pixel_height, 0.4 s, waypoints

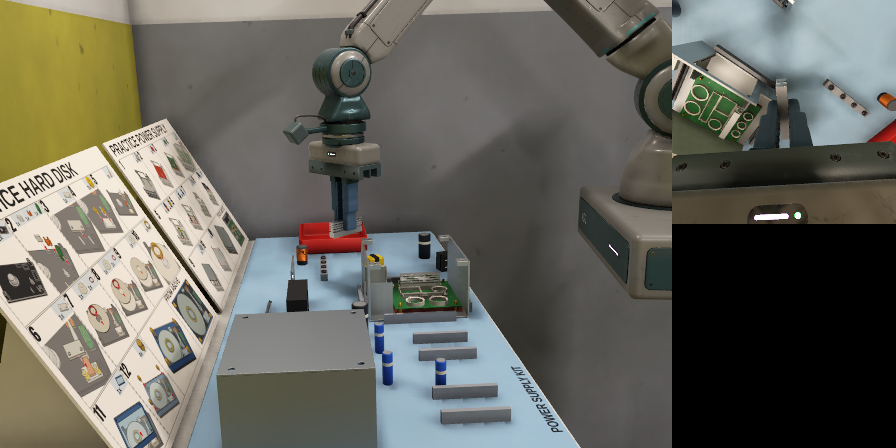R 6 242 1005, -1 100 0, -68 -1 73, 9. Base. Camera 369, -1 24 97, 100 3 0

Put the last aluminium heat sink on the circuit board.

R411231122500560499491 B500500500
